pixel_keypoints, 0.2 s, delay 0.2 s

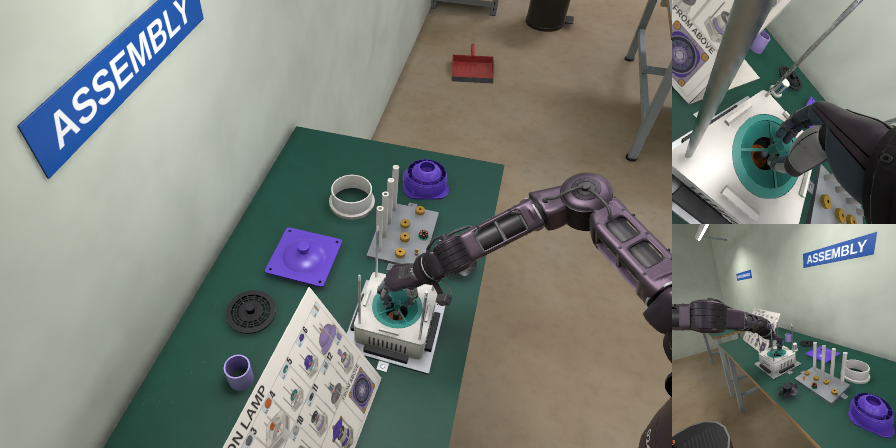R 135 170 1222, 3 65 76, -98 -13 15, 26, tips 13 20 104, 20 59 105, 5 58 105, -8 35 53, -18 33 48. Base. Camera 1124, -3 -67 -74

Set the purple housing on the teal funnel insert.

R566536455572590459553586458t500499500i500500500m500500500r500500502l500500501 B500500500
